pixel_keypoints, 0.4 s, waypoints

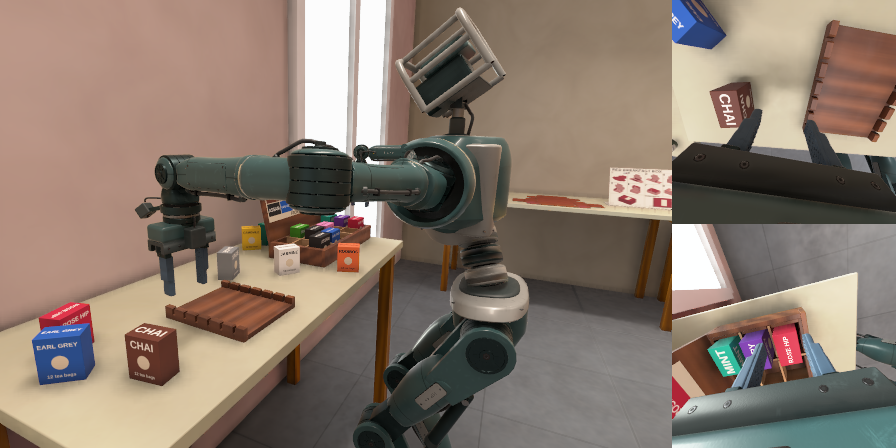R 99 -87 1548, -2 97 23, 90 11 -42, 51. L -284 111 707, -3 97 23, 53 -18 83, 60. Base. Camera 405, 2 -98 -22

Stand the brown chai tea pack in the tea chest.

L307518384331605399294634376 B500500500
